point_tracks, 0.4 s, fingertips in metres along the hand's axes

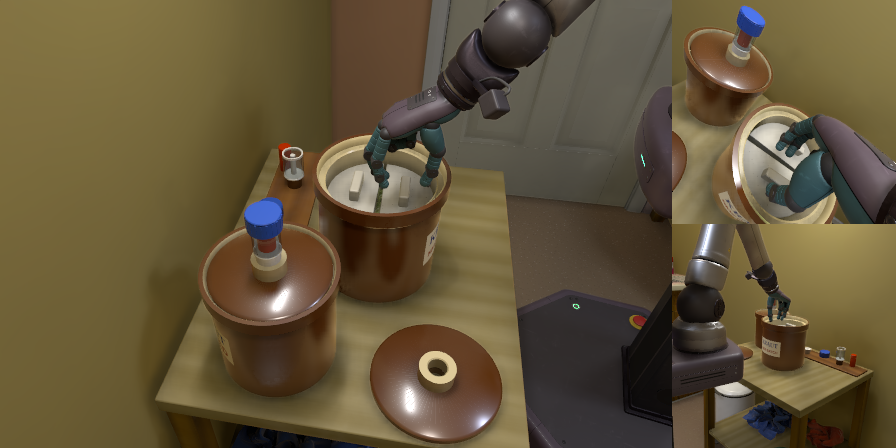R 96 -67 755, 0 74 67, -99 -7 8, 43, tips 15 16 124, 25 74 126, 5 74 126, -10 41 58, -22 40 53. Base. Camera 670, 0 -74 -68
0: (410.1, 100.7, 0.675)
1: (424.4, 177.7, 0.752)
2: (380.2, 174.7, 0.757)
3 thumb: (0.015, 0.016, 0.124)
4 index: (0.025, 0.074, 0.126)
5 middle: (0.005, 0.074, 0.126)
6 ring: (-0.010, 0.041, 0.058)
7 little: (-0.022, 0.040, 0.053)
base: (0.000, 0.000, 0.000)

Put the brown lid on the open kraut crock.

0: (430.8, 147.7, 0.597)
1: (454.5, 220.4, 0.685)
2: (384.6, 231.1, 0.671)
3 thumb: (0.015, 0.002, 0.124)
4 index: (0.024, 0.091, 0.126)
5 middle: (0.006, 0.091, 0.125)
6 ring: (-0.010, 0.040, 0.063)
7 little: (-0.021, 0.039, 0.059)
